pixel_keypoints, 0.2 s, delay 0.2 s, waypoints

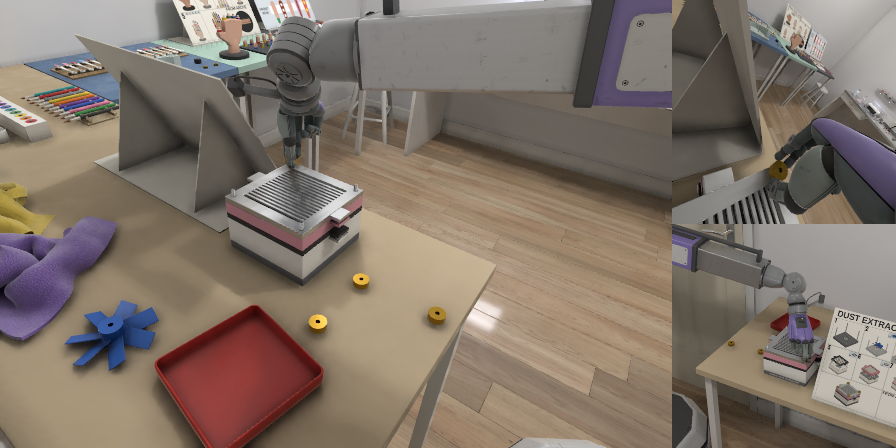R -80 -124 742, -5 82 57, -4 -58 82, 23, tips 15 28 122, 24 66 123, 5 65 123, -8 28 67, -17 31 57. Base. Camera 1216, 5 -81 -58

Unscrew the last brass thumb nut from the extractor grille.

R453296499451405496459387504t501496500i500503500m501505500r499502508l499501510 B500500500
